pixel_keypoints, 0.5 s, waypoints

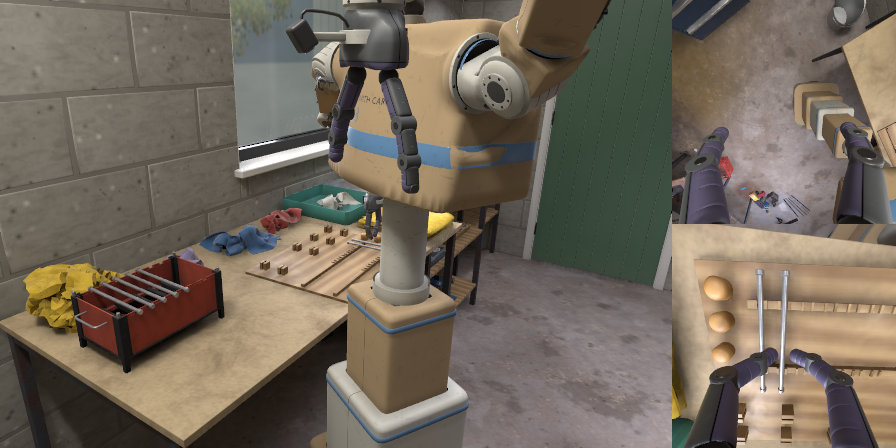R 127 35 1674, -1 94 33, -51 28 -81, 13, tips 0 -15 146, 0 14 146. L 35 -65 514, -1 94 34, -47 -30 83, 126, tips 0 75 146, 0 -74 147. Base. Camera 672, 1 -94 -34

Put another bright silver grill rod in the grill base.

R536482510538528513532533508t500501500i500500500 L536227500500389500572430500 B500500500
